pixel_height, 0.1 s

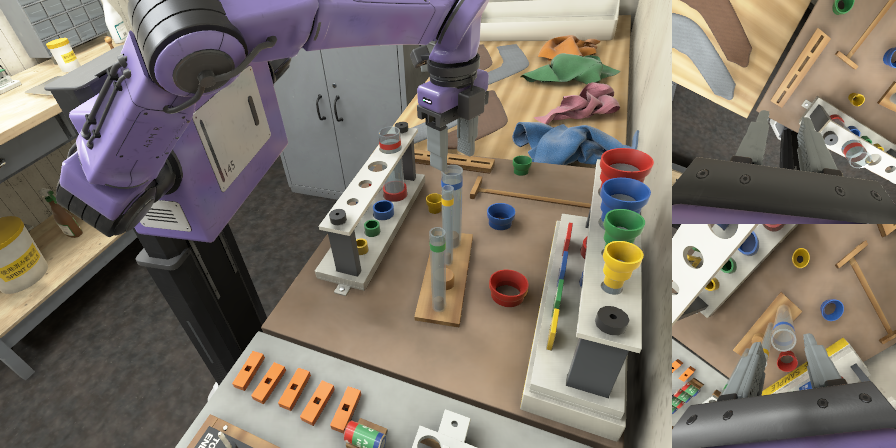R 123 382 607, 0 100 0, 84 0 55, 48. L 135 347 922, 0 100 1, -11 1 -99, 37. Base. Camera 583, -10 63 77, 99 16 0

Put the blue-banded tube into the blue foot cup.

R451161187 L426060236 B500500500
